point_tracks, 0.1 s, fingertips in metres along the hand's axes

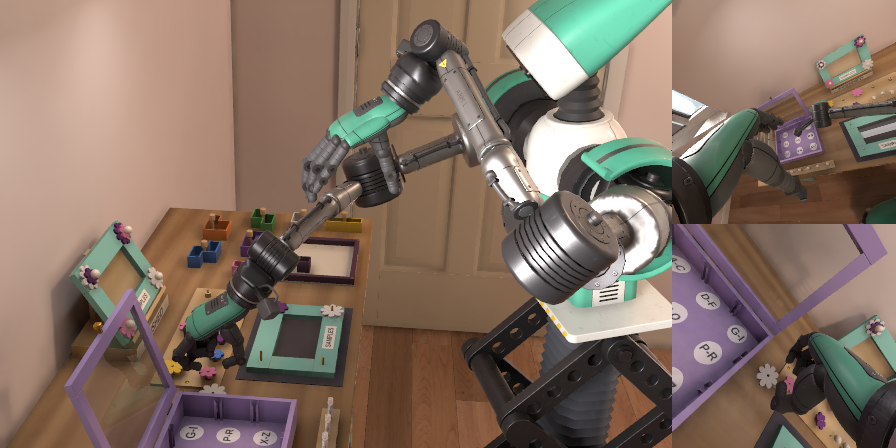R -197 233 1341, -1 87 49, -98 8 -16, 18, tips 16 24 106, 17 70 106, 6 44 72, -10 40 64, -21 39 57. L 23 -51 1164, -3 91 41, 99 -4 15, 96, tips 15 12 123, 21 -106 124, 4 -106 125, -13 -107 122, -28 -104 102. Camera 1617, 2 -91 -41
0: (206.8, 307.4, 1.283)
1: (223.6, 368.1, 1.344)
2: (199.5, 370.6, 1.338)
3 thumb: (0.016, 0.024, 0.106)
4 index: (0.017, 0.070, 0.106)
5 middle: (0.006, 0.044, 0.072)
6 ring: (-0.010, 0.040, 0.064)
7 little: (-0.021, 0.039, 0.057)
10: (354.7, 101.6, 1.114)
11: (392.6, 184.5, 1.172)
12: (310.0, 187.2, 1.155)
13 thumb: (0.015, 0.012, 0.123)
14 index: (0.021, -0.106, 0.124)
15 middle: (0.004, -0.106, 0.125)
16 ring: (-0.013, -0.107, 0.122)
17 little: (-0.028, -0.104, 0.102)

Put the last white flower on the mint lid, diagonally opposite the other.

0: (206.1, 314.2, 1.285)
1: (225.5, 372.7, 1.351)
2: (195.0, 377.0, 1.340)
3 thumb: (0.016, 0.016, 0.107)
4 index: (0.015, 0.077, 0.108)
5 middle: (0.006, 0.044, 0.074)
6 ring: (-0.010, 0.040, 0.065)
7 little: (-0.021, 0.039, 0.059)
